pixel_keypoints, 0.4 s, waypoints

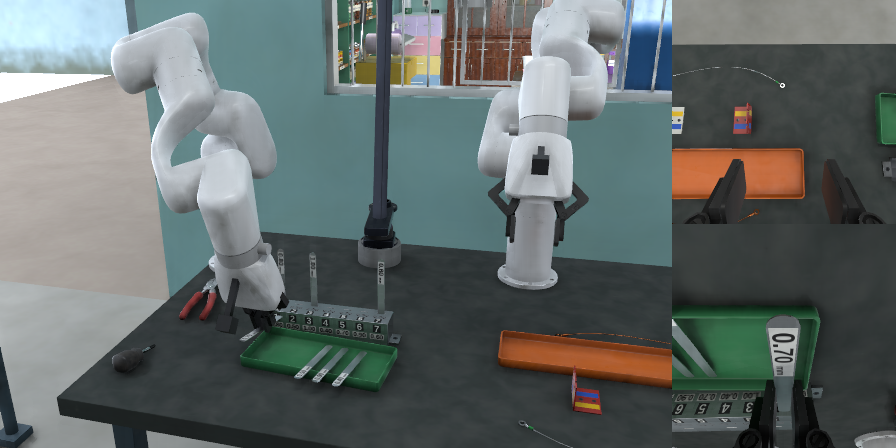R -127 158 1172, 15 76 64, -94 -10 34, 12. L 314 10 1076, -12 98 -16, -96 -8 27, 60. Camera 636, -2 -94 -35

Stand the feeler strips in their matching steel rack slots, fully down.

R449492541459594502446592500 L702399500
